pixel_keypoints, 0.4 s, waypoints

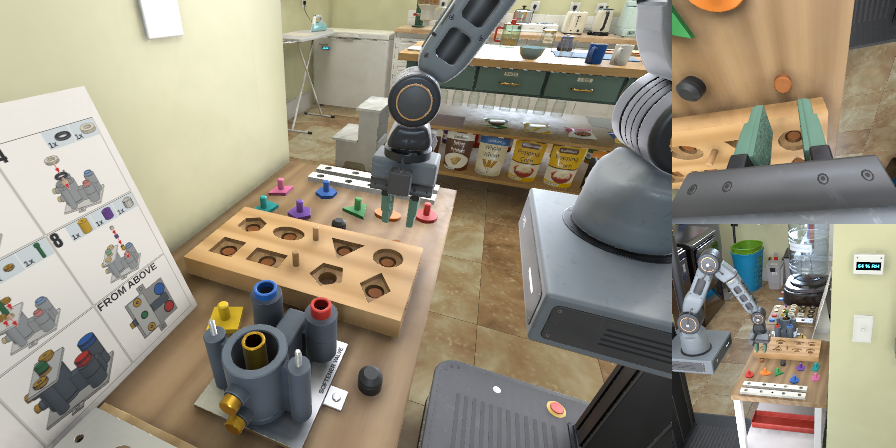R 106 -17 594, -1 84 54, 94 20 -29, 29. Base. Camera 380, 2 -84 -54

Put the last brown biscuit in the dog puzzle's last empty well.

R567429563546518556573527556 B500500500
